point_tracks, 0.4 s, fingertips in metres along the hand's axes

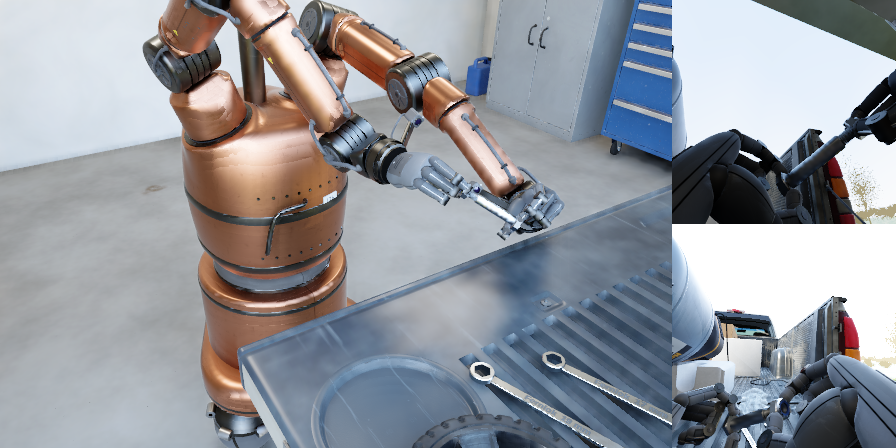R 175 -37 714, 84 54 -8, -7 -3 -100, 6, tips 15 25 90, 15 50 92, 6 37 56, -8 34 51. L 231 3 705, -59 51 -63, -37 53 76, 7, tips 15 -25 90, 15 -52 91, 5 -38 52, -8 -36 47. Camera 1326, -1 -85 -52
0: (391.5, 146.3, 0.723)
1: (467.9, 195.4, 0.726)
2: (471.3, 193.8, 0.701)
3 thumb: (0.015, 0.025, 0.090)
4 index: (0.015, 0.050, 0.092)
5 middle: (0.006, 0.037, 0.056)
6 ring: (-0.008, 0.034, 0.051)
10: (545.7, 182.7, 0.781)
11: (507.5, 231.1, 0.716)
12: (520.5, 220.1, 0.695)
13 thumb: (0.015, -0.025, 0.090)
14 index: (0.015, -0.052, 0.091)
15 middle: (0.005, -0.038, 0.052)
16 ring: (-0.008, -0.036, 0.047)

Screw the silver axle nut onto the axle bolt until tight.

0: (391.1, 147.5, 0.725)
1: (471.0, 191.5, 0.723)
2: (466.6, 200.4, 0.710)
3 thumb: (0.016, 0.032, 0.088)
4 index: (0.016, 0.044, 0.088)
5 middle: (0.005, 0.037, 0.054)
6 ring: (-0.008, 0.034, 0.049)
10: (545.8, 182.4, 0.781)
11: (509.3, 229.3, 0.713)
12: (518.8, 221.1, 0.698)
13 thumb: (0.017, -0.034, 0.087)
14 index: (0.016, -0.044, 0.088)
